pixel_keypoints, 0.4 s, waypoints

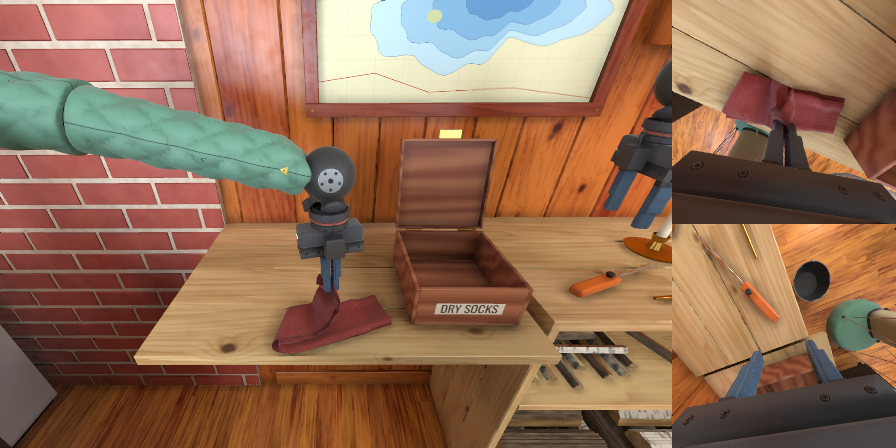R 507 -21 492, 0 87 49, -15 48 -86, 59. L -9 112 533, 2 92 39, 97 -11 22, 5. Head -2 29. Camera 434, 0 -87 -49

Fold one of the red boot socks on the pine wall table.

R826376499 L510531537515609537506612537
